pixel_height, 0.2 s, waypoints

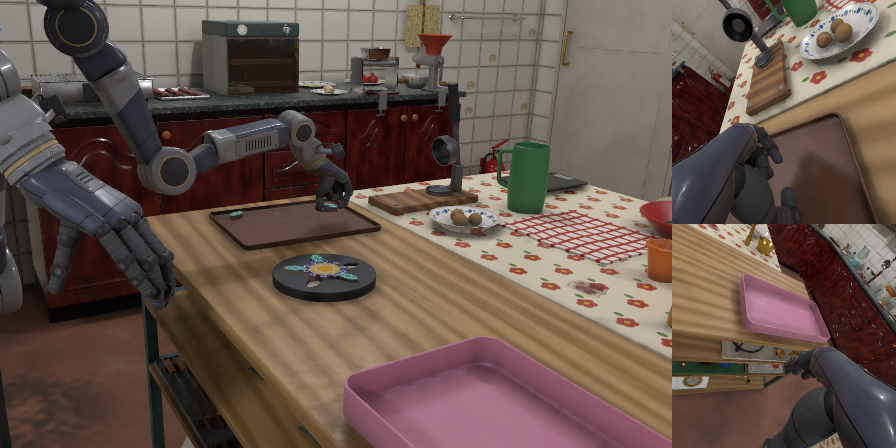R -230 286 646, 0 100 0, 100 0 -8, 96, tips 15 -12 123, 21 106 124, 4 106 125, -13 107 122, -28 104 102. L 5 462 1507, 0 100 -1, -67 -1 -74, 18, tips 17 -24 107, 17 -70 108, 7 -43 74, -10 -40 66, -21 -39 59. Base. Camera 497, 1 31 95, 100 -2 0

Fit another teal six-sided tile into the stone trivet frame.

R109285211 L328200035501501500501t500500500i500499500m500500500r500501499l499500500 B500500500
